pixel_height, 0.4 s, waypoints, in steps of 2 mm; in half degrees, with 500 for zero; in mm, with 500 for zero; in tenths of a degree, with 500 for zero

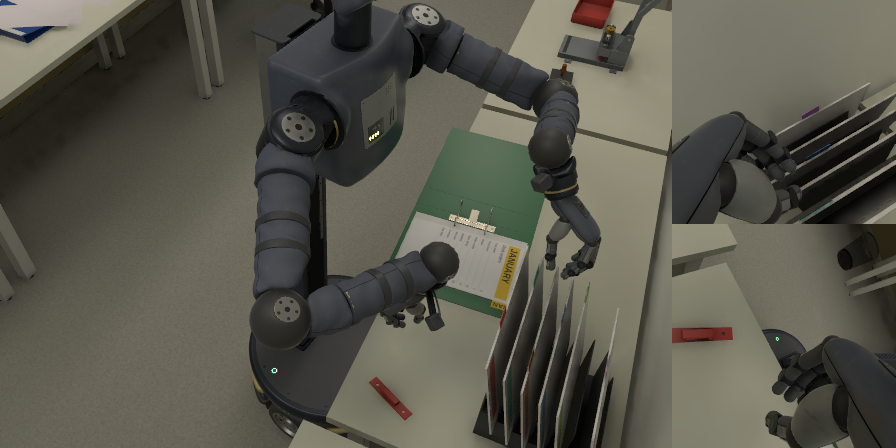R 147 1092 748, 34 92 17, -94 33 8, 17, tips 15 31 124, 21 63 126, 4 63 125, -13 63 122, -27 65 109. L 407 913 740, -24 93 -27, -85 -6 53, 13, tips 15 -33 124, 21 -60 125, 4 -61 125, -12 -62 121, -27 -63 109. Base. Camera 1990, 0 73 68, 100 0 0

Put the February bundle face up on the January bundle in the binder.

R399328468501546517500t500500500i500500500m500500500r500500500l500500500 L550283533501495499501t500500500i500500500m500500500r500500500l500500500 B500500500
